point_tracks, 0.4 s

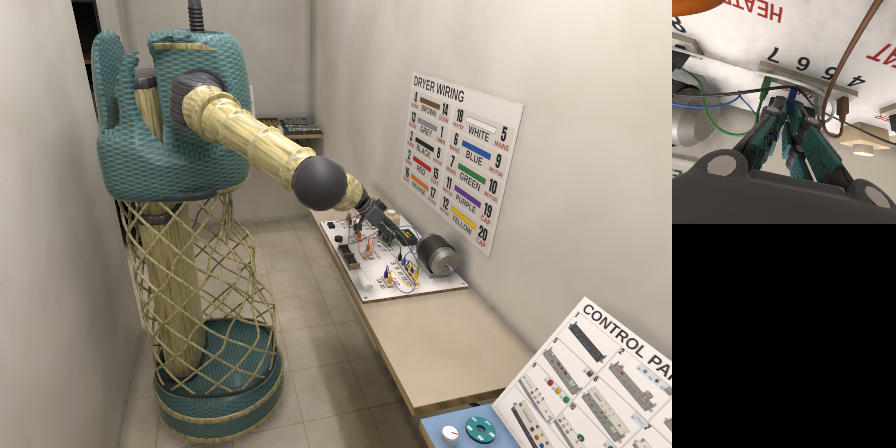R 197 28 1476, 65 58 49, -26 -43 86, 8. Base. Camera 1589, 3 -89 -45
0: (370.3, 210.6, 1.417)
1: (392.7, 232.7, 1.464)
2: (389.8, 229.2, 1.488)
base: (0.000, 0.000, 0.000)

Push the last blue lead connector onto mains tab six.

0: (372.6, 210.1, 1.418)
1: (395.2, 231.8, 1.465)
2: (392.3, 228.5, 1.488)
base: (0.000, 0.000, 0.001)
